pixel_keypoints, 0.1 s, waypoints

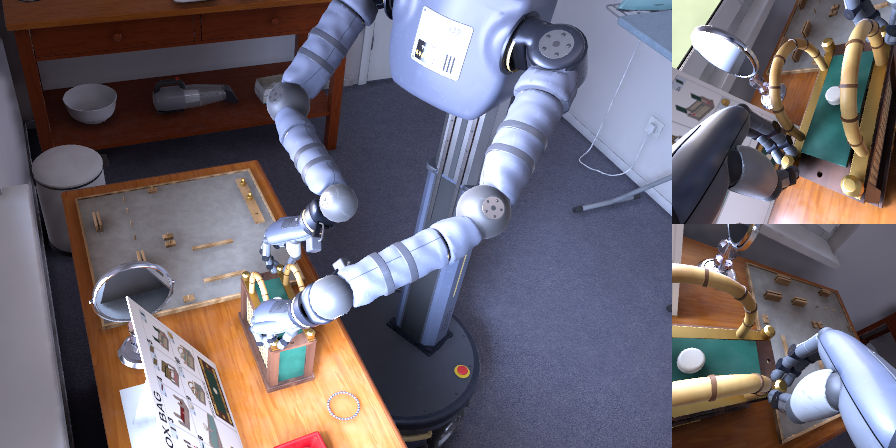R -116 90 1470, -9 74 66, -96 -23 13, 9, tips 16 35 125, 24 58 125, 6 60 126, -10 43 56, -22 42 51. L -115 222 1323, -9 74 67, 92 33 -23, 8, tips 16 -35 124, 24 -58 126, 6 -59 125, -10 -43 56, -22 -41 51. Base. Camera 1202, 9 -74 -67

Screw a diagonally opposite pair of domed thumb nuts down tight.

R446499500449563501440560500t500504499i500498500m500497499r500499501l500500500 L441610500443675500434670499t499497499i499503499m500502499r500501501l500500500 B500500500
